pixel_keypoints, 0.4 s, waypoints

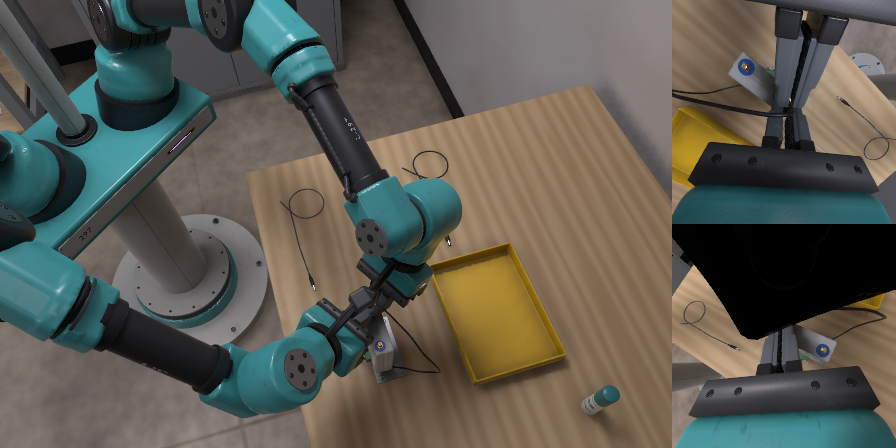R 39 140 833, 57 -27 78, 75 55 -37, 2. L 67 122 860, -27 73 63, -70 -60 39, 7. Camera 939, -6 -50 -87

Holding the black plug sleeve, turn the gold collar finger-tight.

R477688500520630499529640501 L578550488538604501549633493
